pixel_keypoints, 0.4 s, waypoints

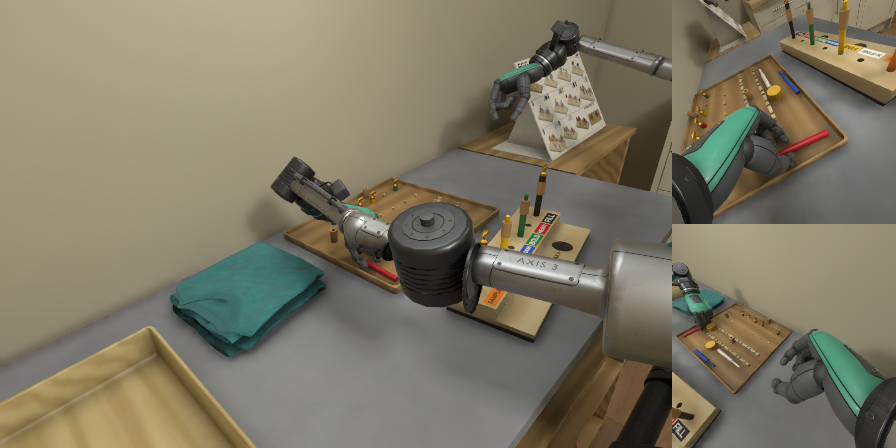R 402 -258 1030, -20 98 -5, -89 -16 43, 13, tips 15 27 124, 16 67 125, 6 43 74, -10 40 66, -21 39 60. L 66 69 841, 26 93 25, -77 36 -53, 9, tips 15 -30 124, 16 -64 126, 6 -44 74, -10 -40 66, -21 -39 60. Base. Camera 489, -7 -87 -48

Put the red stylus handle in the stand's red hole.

R675266501674338501659337501t500500500i500499500m500500500r500500499l500500500 L517465501529556504536550498t500494500i500508500m500500500r500500500l501500499 B500500500
